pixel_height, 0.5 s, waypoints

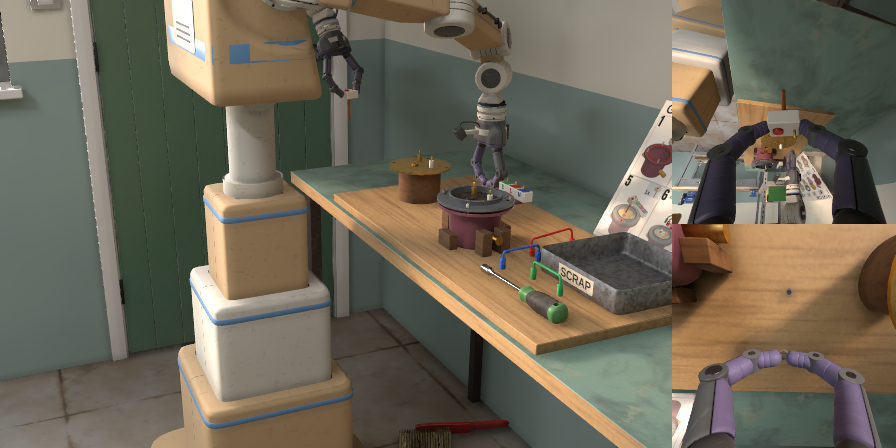R 315 518 1665, -1 100 -1, -36 1 93, 4, tips 0 -11 130, 0 10 131. L 25 373 2021, 29 88 -38, 80 0 60, 31, tips 0 24 146, 0 -23 146. Base. Camera 591, 0 34 94, 100 1 0

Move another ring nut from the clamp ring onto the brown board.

R486210019500500499497t500506497i500493496 L347089218500500500485t500489496i500516494 B500501500
